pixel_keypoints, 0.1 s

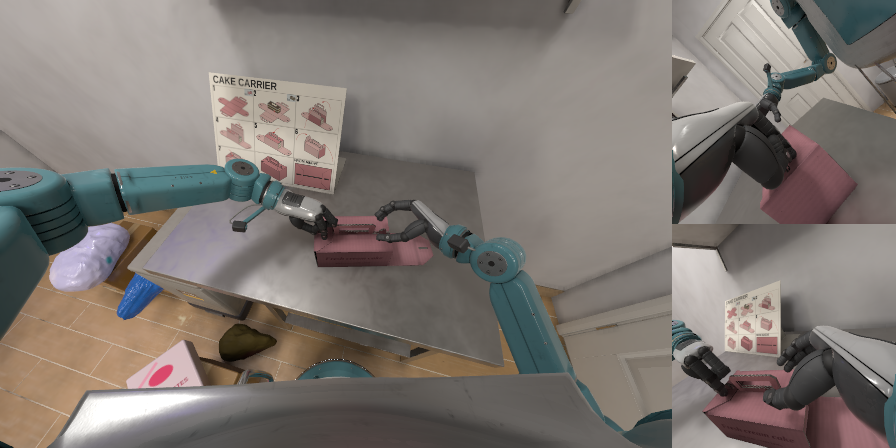R 104 1 510, -86 20 47, 8 -86 51, 41, tips 15 16 124, 21 71 125, 4 71 125. L -21 26 529, 49 60 63, -84 12 54, 0, tips 21 -44 80, 19 -39 121, 6 -44 75. Base. Head -2 54. Camera 543, 0 -58 -81

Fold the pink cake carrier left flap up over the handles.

R593484517538517518538487512t500500500i500500500m500499499 L460469509486519508493518508t500499500i501504498m500500500 B500500500
